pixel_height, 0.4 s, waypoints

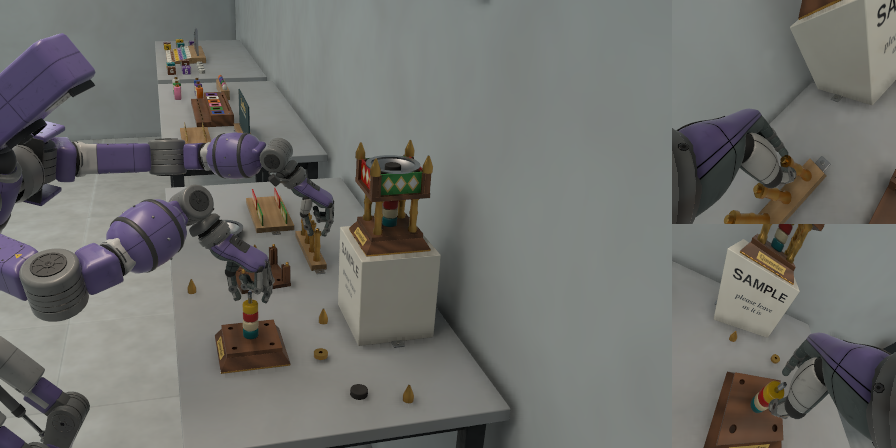R -154 701 1247, 2 100 1, 99 -2 -15, 25, tips 15 19 125, 15 75 126, 6 43 74, -10 41 65. L -30 735 1648, 0 100 0, -100 0 2, 8, tips 15 -30 125, 15 -64 126, 6 -44 74, -10 -40 66. Base. Camera 833, 1 40 92, 100 -2 0

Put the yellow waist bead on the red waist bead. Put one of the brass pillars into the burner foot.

R256285188500500500501t500500500i500500500m500500500r500500499 L317230099500500500492t500487496i502514496m500500498r500500498 B500500500
